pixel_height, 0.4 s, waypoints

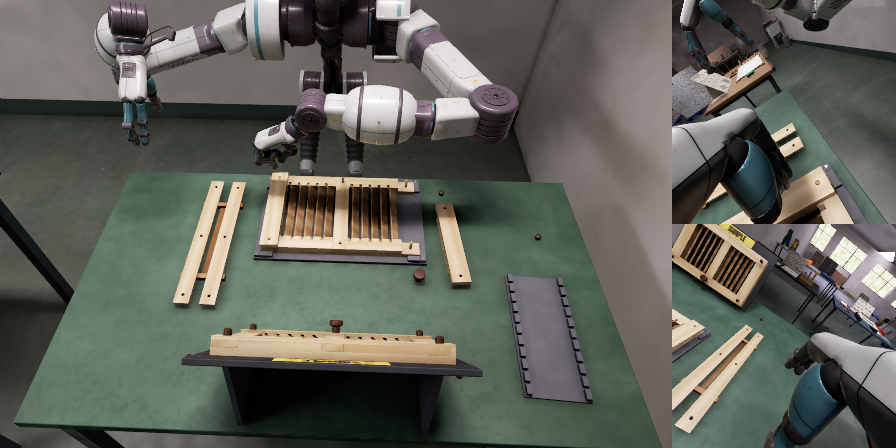R -498 776 1013, 0 100 0, -4 0 -100, 119, tips 21 -14 152, 30 130 154, 6 130 155. L -180 931 1009, -2 100 3, 100 3 -4, 0, tips 30 -55 100, 26 -60 154, 8 -54 93. Base. Camera 1055, 0 76 65, 100 0 0

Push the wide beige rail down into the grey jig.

R149121279t500500500i500500500m500500500 L275170106500500499500t500500500i500500500m500500500 B500500500
